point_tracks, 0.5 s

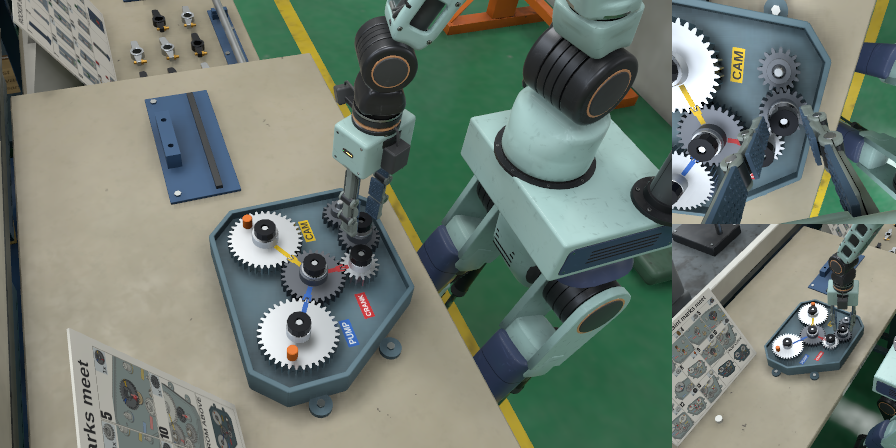R 39 -16 980, -7 65 76, 71 -50 49, 40. Base. Camera 828, 7 -65 -75
0: (370.0, 153.7, 0.889)
1: (347.2, 222.6, 0.965)
2: (375.2, 202.6, 0.995)
base: (0.000, 0.000, 0.000)

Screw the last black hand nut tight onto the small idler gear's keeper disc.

0: (370.1, 153.6, 0.889)
1: (352.5, 218.8, 0.970)
2: (370.2, 206.2, 0.989)
